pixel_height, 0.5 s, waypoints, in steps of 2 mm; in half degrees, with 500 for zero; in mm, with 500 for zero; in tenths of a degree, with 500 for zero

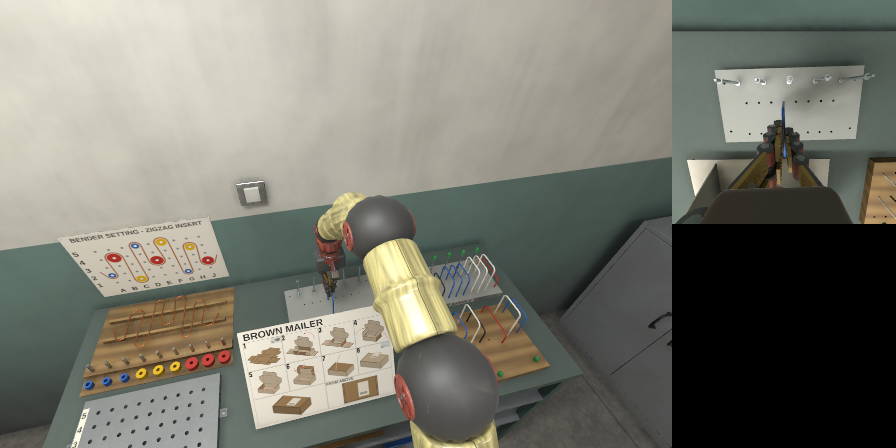R -18 896 667, 0 100 0, 96 0 26, 3. Base. Camera 1897, 0 67 74, 100 0 0

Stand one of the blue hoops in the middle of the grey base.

R330292490500501500497 B500500500
